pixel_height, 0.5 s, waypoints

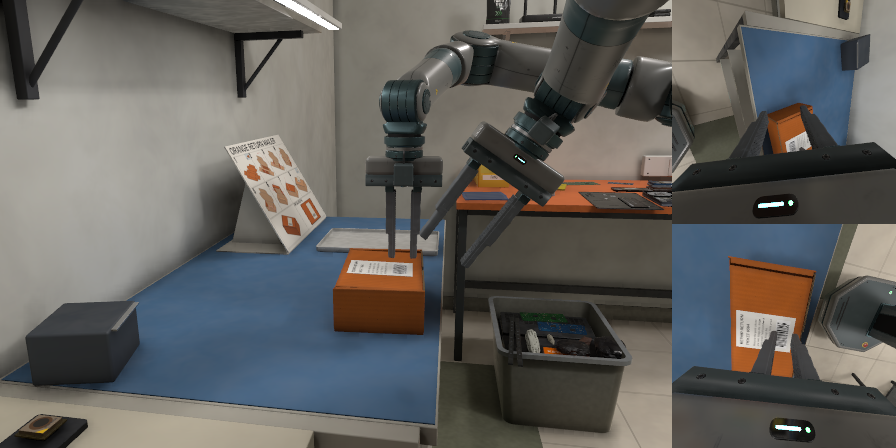R 114 266 921, -1 100 0, 99 1 -14, 26. L 157 206 740, -56 82 10, -81 -57 11, 60. Base. Camera 374, 0 23 97, 100 2 0

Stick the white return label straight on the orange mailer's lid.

R400198191500500500534 L448242169500500500500 B500500500
